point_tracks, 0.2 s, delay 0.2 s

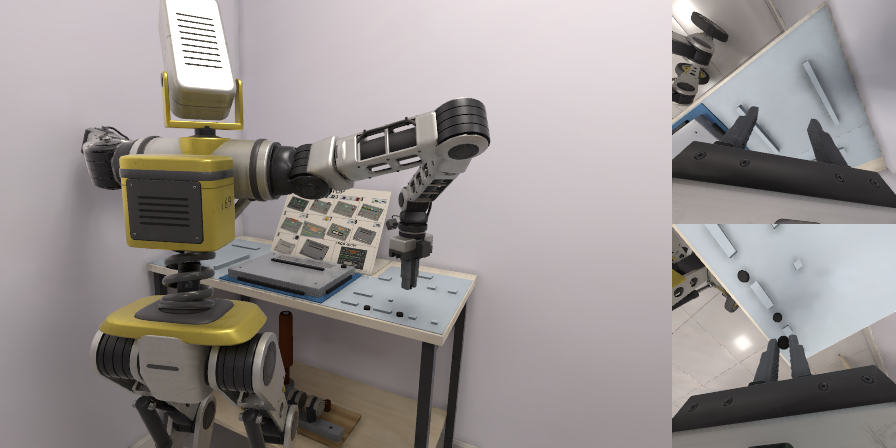R 181 146 969, -2 98 21, 75 -12 65, 15. L -479 5 1357, -2 98 20, -27 -19 94, 70. Base. Camera 427, 3 -98 -20
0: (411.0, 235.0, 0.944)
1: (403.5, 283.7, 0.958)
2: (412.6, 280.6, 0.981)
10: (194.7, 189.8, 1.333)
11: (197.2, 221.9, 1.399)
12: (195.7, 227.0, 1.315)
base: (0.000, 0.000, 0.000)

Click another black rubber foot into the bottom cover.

0: (374.4, 223.0, 1.027)
1: (368.6, 267.8, 1.042)
2: (376.3, 265.8, 1.060)
10: (194.9, 189.9, 1.334)
11: (197.3, 222.0, 1.399)
12: (195.8, 227.1, 1.315)
